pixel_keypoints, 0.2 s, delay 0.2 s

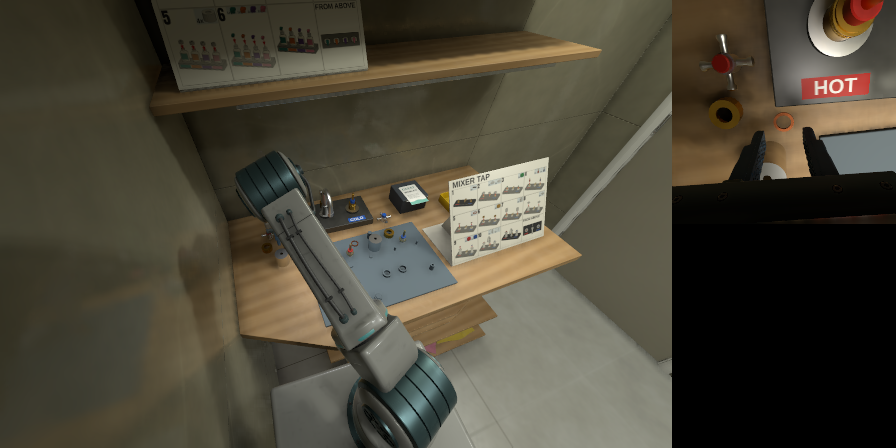R -179 57 943, 0 70 71, 96 -21 20, 40. Base. Head -17 46. Camera 772, 0 -70 -72

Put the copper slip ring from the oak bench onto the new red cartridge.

R444487504441526503457520503 B500500500
